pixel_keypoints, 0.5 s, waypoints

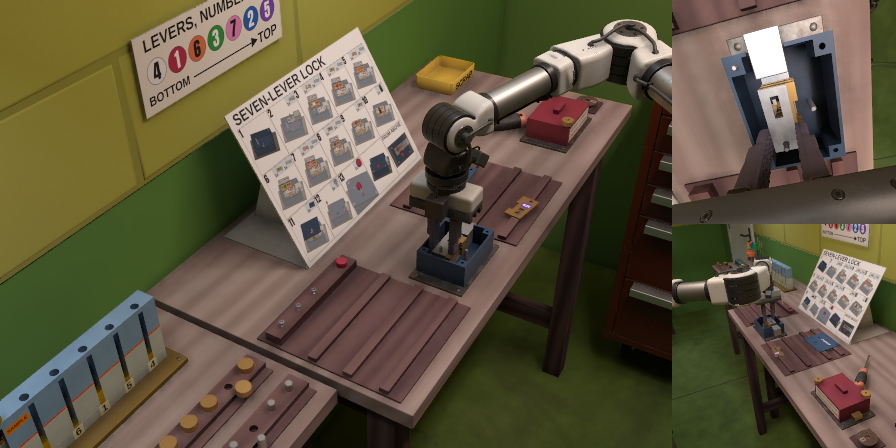R 183 33 1368, 4 81 58, 84 29 -46, 25. Base. Camera 882, -4 -81 -59

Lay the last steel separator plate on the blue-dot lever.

R608439500590520502622535497
